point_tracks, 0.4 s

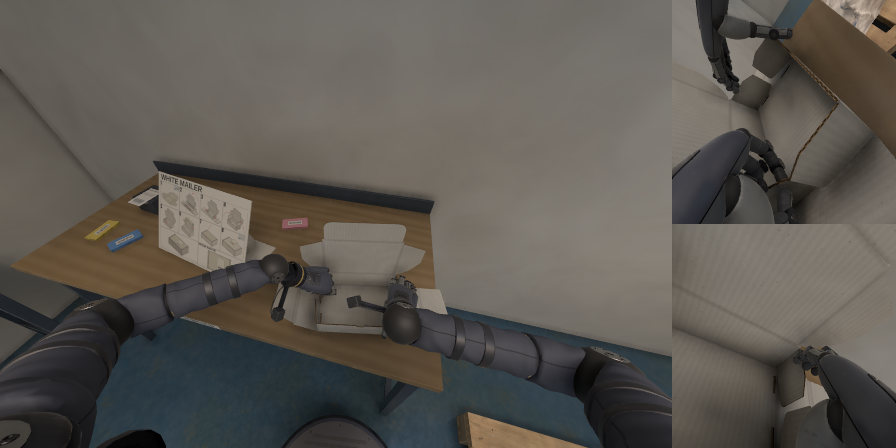R 155 241 643, 3 66 75, 36 -71 61, 96, tips 15 -31 111, 21 125 112, 3 126 112, -12 126 109, -30 121 88. L -46 216 708, 1 47 88, -100 -1 2, 0, tips 18 -35 105, 20 -54 107, 7 -46 62, -10 -42 56, -22 -41 51. Base. Head 6 43. Camera 1481, 0 -73 -69
0: (396.3, 288.5, 0.553)
1: (384.6, 327.1, 0.607)
2: (393.1, 289.2, 0.678)
3: (0.015, -0.031, 0.111)
4: (0.021, 0.125, 0.112)
5: (0.003, 0.126, 0.112)
6: (-0.012, 0.126, 0.109)
7: (-0.030, 0.121, 0.088)
10: (317.5, 282.1, 0.603)
11: (317.4, 291.2, 0.708)
12: (323.7, 291.4, 0.708)
13: (0.018, -0.035, 0.105)
14: (0.020, -0.054, 0.107)
15: (0.007, -0.046, 0.062)
16: (-0.010, -0.042, 0.056)
17: (-0.022, -0.041, 0.051)
base: (0.000, 0.000, 0.000)
head: (0.099, 0.759)

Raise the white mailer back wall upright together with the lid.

0: (395.8, 288.9, 0.559)
1: (384.3, 327.7, 0.611)
2: (392.7, 290.2, 0.683)
3: (0.018, -0.029, 0.113)
5: (0.005, 0.123, 0.114)
7: (-0.029, 0.121, 0.088)
10: (317.6, 282.2, 0.605)
11: (315.4, 291.3, 0.711)
12: (325.7, 291.5, 0.711)
13: (0.018, -0.028, 0.106)
14: (0.018, -0.065, 0.107)
15: (0.006, -0.044, 0.073)
16: (-0.010, -0.040, 0.062)
17: (-0.021, -0.039, 0.056)
